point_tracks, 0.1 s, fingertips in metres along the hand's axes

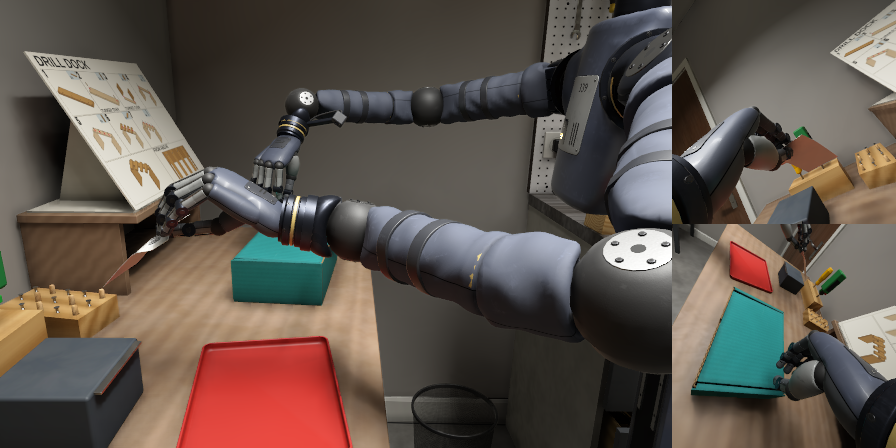R -111 -47 1012, -2 97 23, -44 20 -88, 11, tips 15 34 124, 21 60 126, 4 59 125, -13 59 122, -27 62 109. L -197 2 593, -88 45 15, 47 85 23, 0, tips 15 -42 124, 22 -52 126, 3 -53 125, -12 -49 121, -28 -49 109. Base. Camera 339, 0 -96 -27
0: (281.1, 141.9, 0.985)
1: (285.2, 199.4, 1.026)
2: (277.3, 201.7, 0.999)
3 thumb: (0.015, 0.034, 0.124)
4 index: (0.021, 0.060, 0.126)
5 middle: (0.004, 0.059, 0.125)
6 ring: (-0.013, 0.059, 0.122)
7 little: (-0.027, 0.062, 0.109)
10: (257.7, 178.8, 0.574)
11: (177.3, 231.4, 0.595)
12: (168.3, 217.3, 0.590)
13 thumb: (0.015, -0.042, 0.124)
14 index: (0.022, -0.052, 0.126)
15 middle: (0.003, -0.053, 0.125)
16 ring: (-0.012, -0.049, 0.121)
17 little: (-0.028, -0.049, 0.109)
base: (0.000, 0.000, 0.000)

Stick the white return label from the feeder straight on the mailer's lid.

0: (277.7, 141.6, 0.988)
1: (281.8, 198.8, 1.029)
2: (275.7, 201.1, 1.005)
3 thumb: (0.016, 0.039, 0.123)
4 index: (0.021, 0.058, 0.125)
5 middle: (0.004, 0.057, 0.125)
7 little: (-0.027, 0.061, 0.109)
10: (277.2, 172.6, 0.621)
11: (201.9, 221.8, 0.641)
12: (193.4, 208.4, 0.636)
13 thumb: (0.016, -0.054, 0.119)
14 index: (0.021, -0.044, 0.123)
15 middle: (0.004, -0.050, 0.123)
